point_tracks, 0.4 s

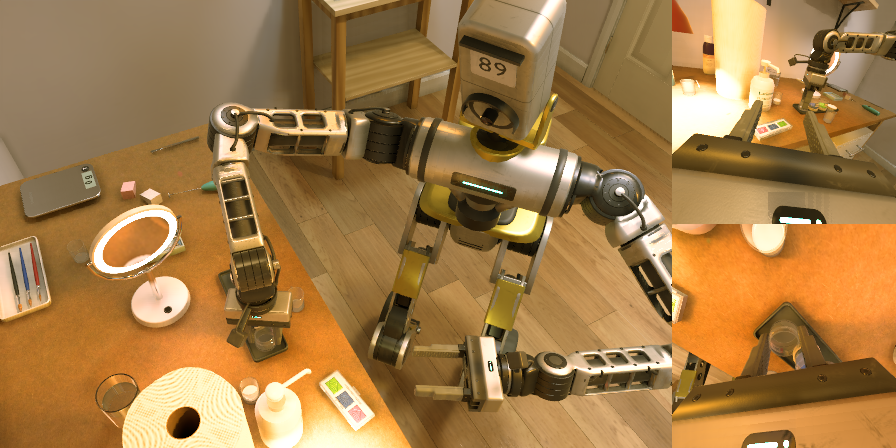R -133 210 1054, 0 66 75, -100 -5 5, 38. L 138 237 910, -100 -3 3, 5 -75 66, 58. Base. Camera 1706, 0 -67 -75
0: (257.1, 299.5, 0.964)
1: (279.2, 336.3, 1.052)
2: (248.4, 334.4, 1.055)
10: (495.1, 372.7, 0.906)
11: (419.0, 348.0, 0.936)
12: (421.6, 392.5, 0.884)
base: (0.000, 0.000, 0.000)

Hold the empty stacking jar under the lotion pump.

0: (256.6, 293.9, 0.951)
1: (276.3, 331.5, 1.040)
2: (250.6, 329.8, 1.042)
